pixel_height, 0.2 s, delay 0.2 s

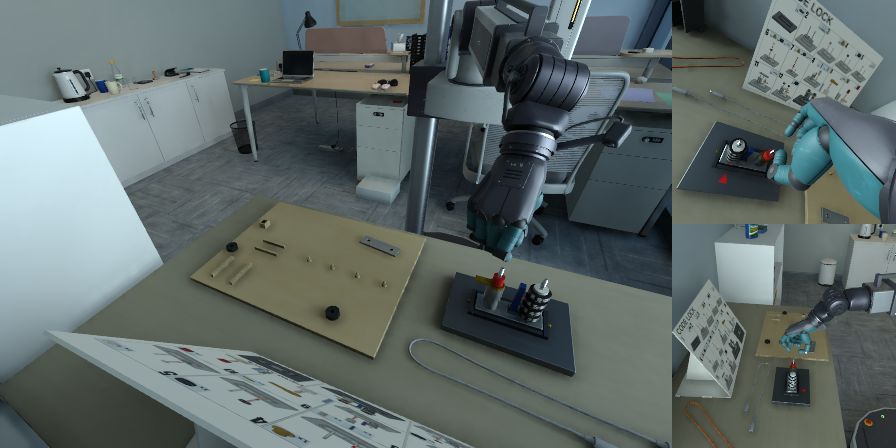R 231 307 328, 11 99 -6, -67 3 -74, 9, tips 17 28 104, 18 68 105, 7 36 87, -8 32 78, -18 32 70. Base. Camera 443, -3 59 81, 100 6 0

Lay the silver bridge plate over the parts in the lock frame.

R508252139500500500499t500500500i500501500m500500499r500500500l500500501 B499500500
